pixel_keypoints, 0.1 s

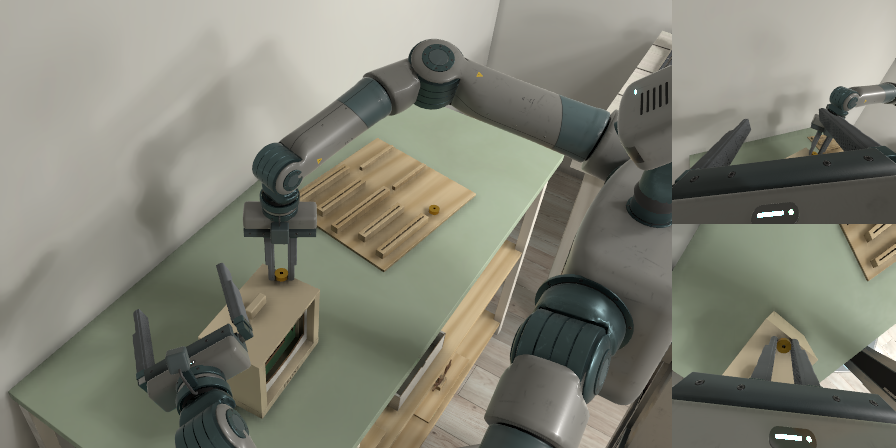R -105 92 1391, -4 71 70, 100 0 5, 26. L -223 106 1051, -30 -59 75, 87 -49 -3, 128. Base. Camera 1223, 4 -72 -70

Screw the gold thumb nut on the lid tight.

R445504499440569501450572497 L359696500 B500500500
